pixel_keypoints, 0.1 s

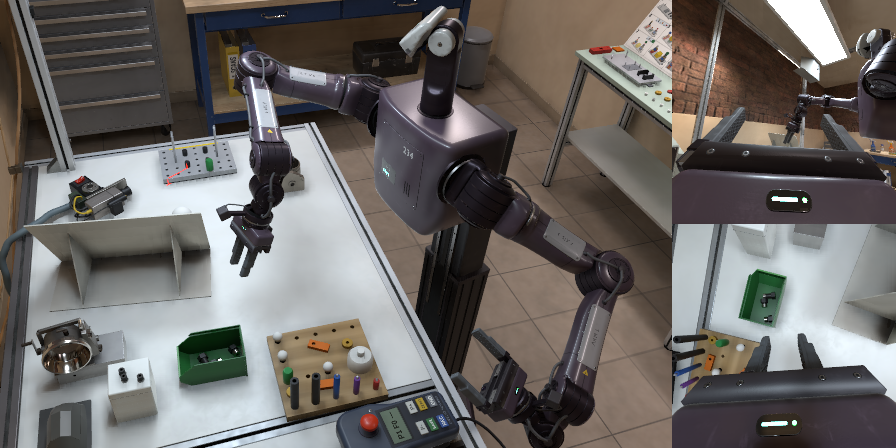R -226 98 1480, -35 83 43, -56 -55 62, 39. L 254 252 1197, -71 -70 -9, 47 -57 68, 110. Base. Camera 1282, 3 -76 -65

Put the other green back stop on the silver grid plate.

R429533495423609493408588490 L674759500642661500620732500 B500500500
